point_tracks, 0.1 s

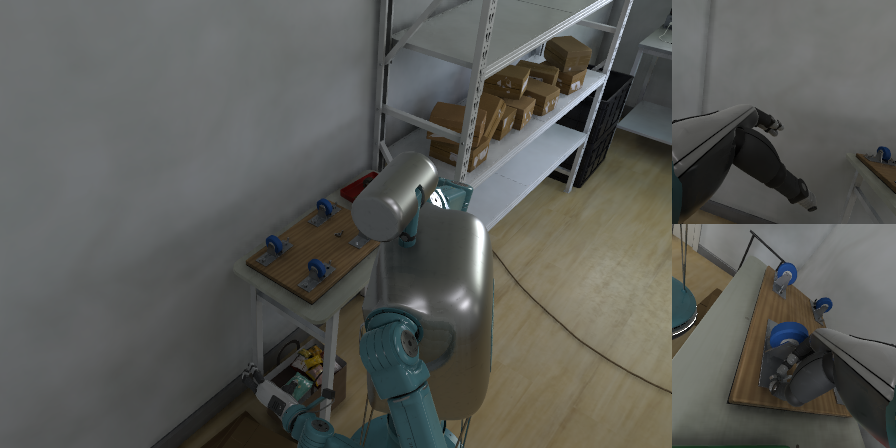R 141 3 2031, -1 78 63, -89 28 -36, 4, tips 15 33 123, 16 61 124, 7 44 67. L -156 374 1374, -12 -19 98, 91 37 18, 96, tips 15 12 123, 21 -106 124, 4 -106 125. Base. Camera 1316, 0 -78 -63
0: (375.6, 197.0, 1.956)
1: (376.7, 222.9, 2.036)
2: (371.1, 224.7, 2.027)
3: (0.015, 0.033, 0.123)
4: (0.016, 0.061, 0.124)
5: (0.007, 0.044, 0.067)
10: (271.9, 399.5, 1.257)
11: (293.4, 382.8, 1.384)
12: (249.3, 367.7, 1.363)
13: (0.015, 0.012, 0.123)
14: (0.021, -0.106, 0.124)
15: (0.004, -0.106, 0.125)
base: (0.000, 0.000, 0.000)

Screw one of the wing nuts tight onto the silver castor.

0: (375.4, 197.0, 1.956)
1: (376.3, 223.3, 2.034)
2: (371.1, 224.2, 2.029)
3: (0.015, 0.038, 0.122)
4: (0.016, 0.059, 0.124)
5: (0.007, 0.044, 0.064)
10: (271.8, 399.6, 1.257)
11: (293.3, 382.9, 1.384)
12: (249.2, 367.8, 1.363)
